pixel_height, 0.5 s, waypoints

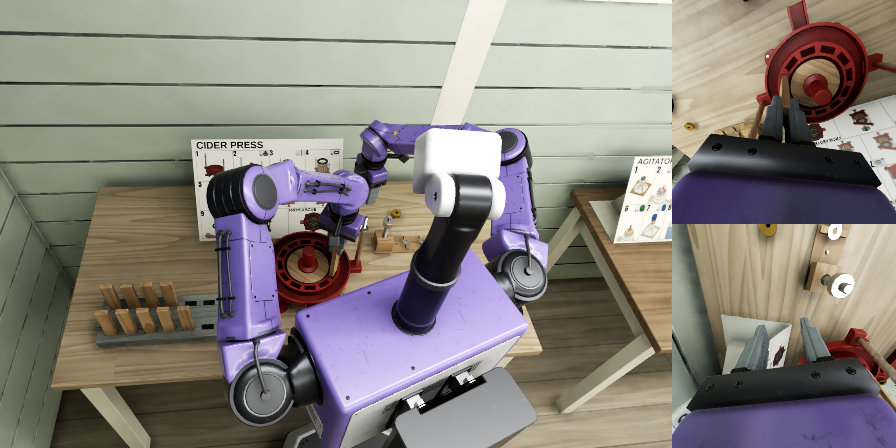R 185 1035 953, 0 100 0, 43 0 -90, 45. L 96 986 722, -1 100 -1, -91 0 41, 11. Base. Camera 1198, 7 78 63, 100 -9 0

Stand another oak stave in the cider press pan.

R365192163 L337246206501499500489 B500500500
